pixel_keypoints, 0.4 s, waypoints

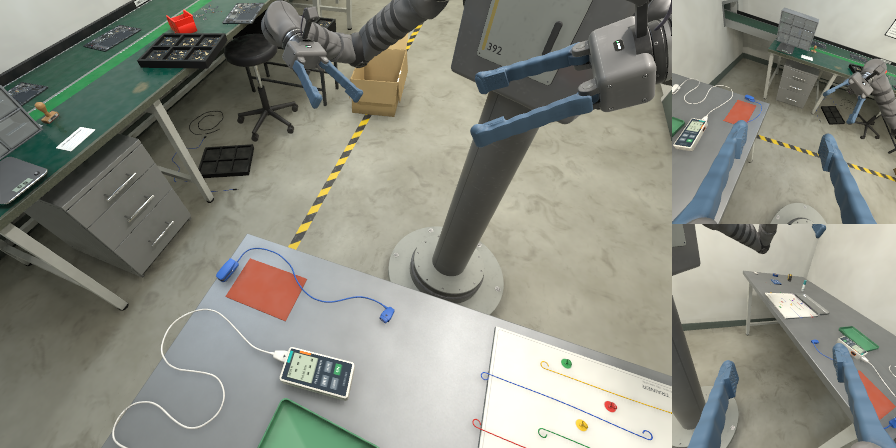R 4 -295 762, 57 80 -19, -69 34 -64, 124. L 207 -162 449, -78 11 61, 26 -83 49, 95. Camera 696, -6 -59 -81

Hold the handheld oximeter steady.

R473308414511372404490383474 L705413546612410540607491550
